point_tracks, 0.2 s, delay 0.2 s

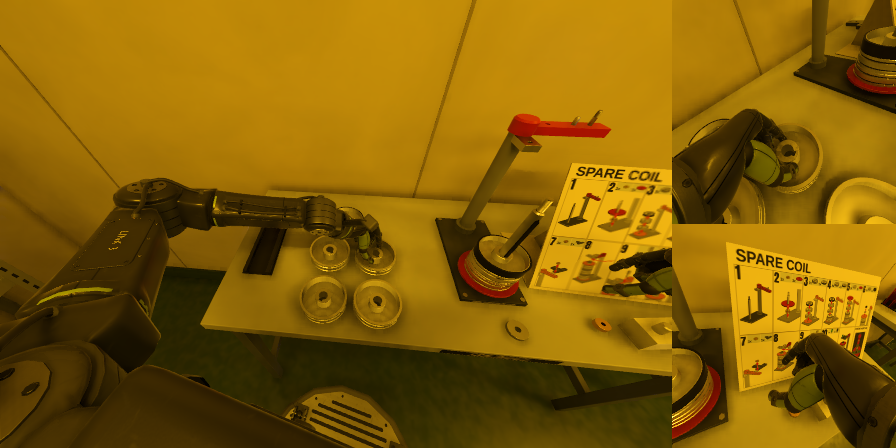R 538 103 430, -21 39 89, 71 -57 42, 29, tips 15 16 124, 15 77 126, 6 43 74, -10 41 66, -22 40 59. L 105 77 606, 36 80 48, -53 60 -60, 21, tips 15 -21 124, 15 -71 125, 6 -43 74, -10 -40 66, -21 -39 59. Base. Head 17 45. Camera 513, 0 -70 -71
0: (725.5, 261.3, 0.323)
1: (612.5, 285.1, 0.420)
2: (617.2, 268.1, 0.441)
3: (0.015, 0.016, 0.124)
4: (0.015, 0.077, 0.126)
5: (0.006, 0.043, 0.074)
6: (-0.010, 0.041, 0.066)
7: (-0.022, 0.040, 0.059)
10: (360.1, 215.5, 0.548)
11: (370.4, 256.9, 0.594)
12: (376.8, 246.6, 0.618)
13: (0.015, -0.021, 0.124)
14: (0.015, -0.071, 0.125)
15: (0.006, -0.043, 0.074)
16: (-0.010, -0.040, 0.066)
17: (-0.021, -0.039, 0.059)
base: (0.000, 0.000, 0.000)
head: (0.302, 0.792)

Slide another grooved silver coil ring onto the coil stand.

0: (725.6, 261.4, 0.323)
1: (612.6, 285.1, 0.420)
2: (617.3, 268.2, 0.440)
5: (0.006, 0.043, 0.073)
6: (-0.010, 0.041, 0.067)
10: (360.1, 215.6, 0.548)
11: (372.0, 254.3, 0.599)
12: (375.3, 249.1, 0.612)
13: (0.016, -0.044, 0.118)
14: (0.017, -0.052, 0.120)
15: (0.006, -0.043, 0.072)
16: (-0.010, -0.040, 0.064)
17: (-0.021, -0.039, 0.057)
